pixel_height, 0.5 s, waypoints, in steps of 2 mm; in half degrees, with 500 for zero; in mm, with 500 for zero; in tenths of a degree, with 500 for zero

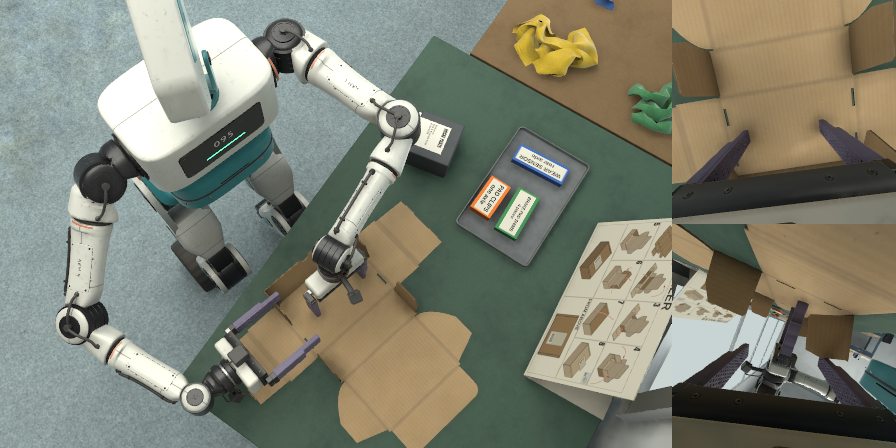R -107 1433 284, 75 6 66, -65 26 72, 128. L -11 1530 367, 5 100 -6, -76 0 -65, 128. Base. Camera 2346, -1 94 33, 100 1 0

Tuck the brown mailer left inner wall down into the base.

R302330448498501499501 L338292401500500500501 B500500500
